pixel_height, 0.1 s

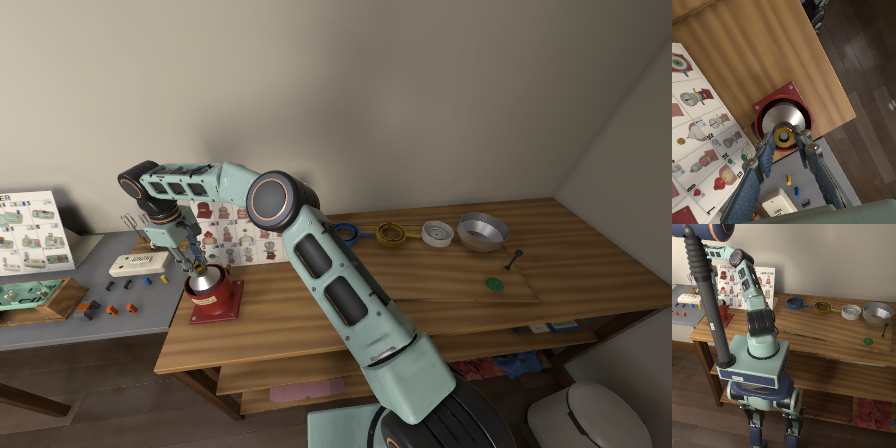R -403 557 443, 0 100 0, -15 0 -99, 33. Base. Camera 761, 0 67 74, 100 0 0

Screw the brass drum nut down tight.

R196264203500555500467 B500500500
